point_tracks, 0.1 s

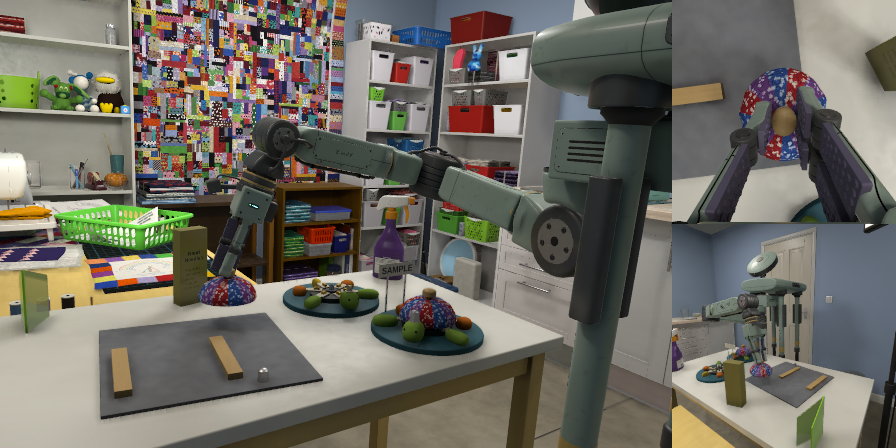R -198 73 933, -37 93 7, -29 -19 94, 20. Base. Camera 365, 5 -98 -18
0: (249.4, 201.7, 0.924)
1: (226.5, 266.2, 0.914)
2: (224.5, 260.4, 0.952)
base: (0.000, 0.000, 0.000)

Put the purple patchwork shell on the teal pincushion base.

0: (257.6, 200.5, 0.929)
1: (233.0, 263.6, 0.925)
2: (234.3, 258.2, 0.962)
